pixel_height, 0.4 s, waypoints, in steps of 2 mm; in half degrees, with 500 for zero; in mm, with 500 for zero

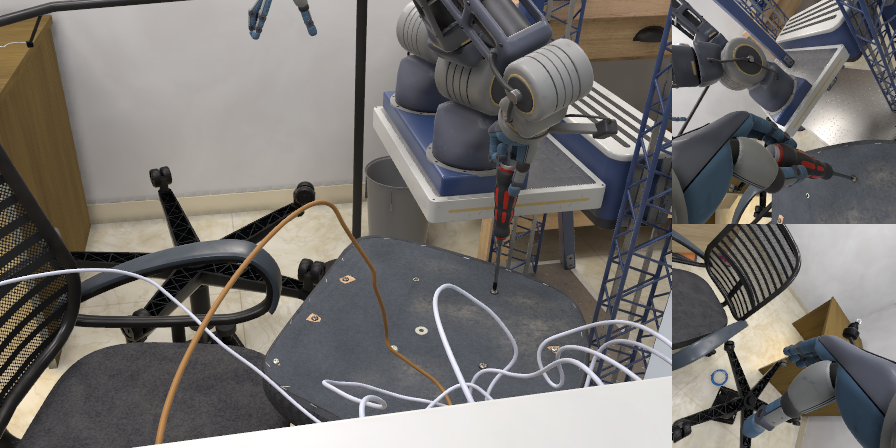R -89 337 1221, 0 100 0, -98 0 -18, 81, tips 13 -10 103, 18 89 104, 3 90 105, -11 90 102. L 245 440 856, 0 100 4, 3 4 -100, 20, tips 11 -20 104, 19 -51 104, 4 -54 105, -8 -37 47. Camera 1289, 0 51 86, 100 -1 0

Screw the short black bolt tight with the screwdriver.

R283031476500500500500 L508179424500398501485t498478493i499503499m500516492r500500500
